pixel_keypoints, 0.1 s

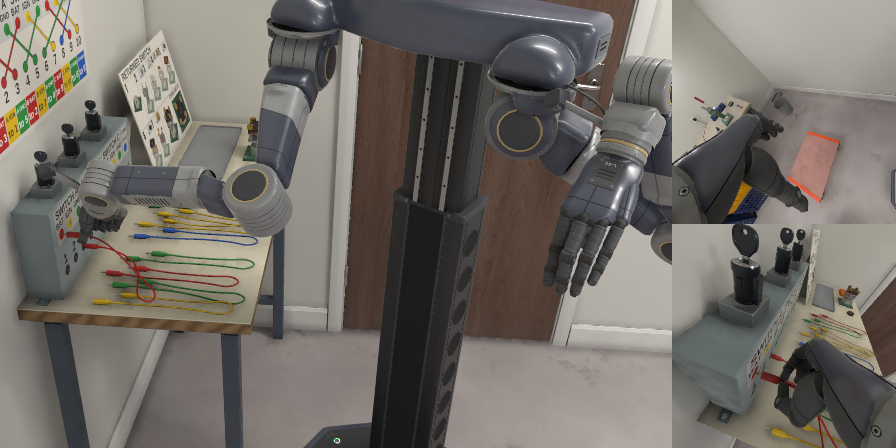R -499 28 1426, -43 77 47, 6 -49 87, 0, tips 17 35 107, 20 51 108, 7 44 66, -10 42 59, -22 41 54. L 298 45 910, -5 86 50, 58 -39 72, 96, tips 15 12 123, 21 -106 124, 4 -106 125, -13 -107 122, -28 -104 102. Base. Camera 885, 5 -86 -50

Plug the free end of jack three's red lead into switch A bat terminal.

R265449497247525495251515499t502505497i501494497m500500499r500501499l501500499 L752425500747524500715581500 B500500500
